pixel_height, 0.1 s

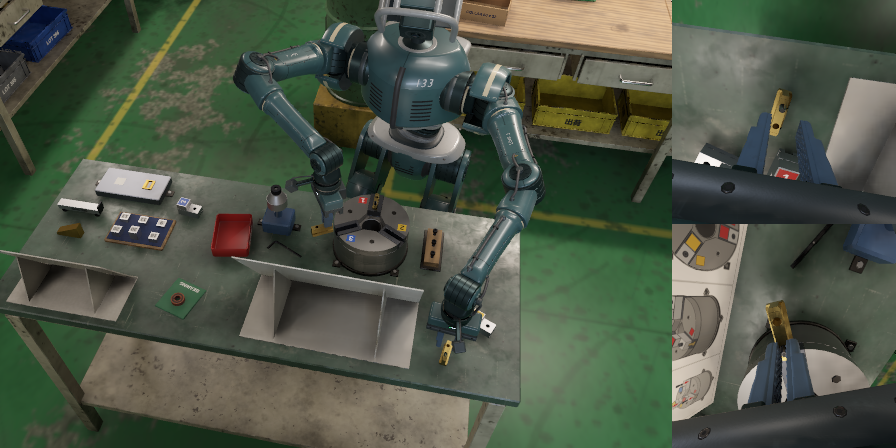R -14 1169 1036, 0 100 -1, -33 1 94, 7. L 266 1251 731, 0 100 1, -96 -1 29, 26. Base. Camera 1326, 1 75 66, 100 -1 0

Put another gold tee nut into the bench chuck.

R326225134500501500494 L447342075 B500500500
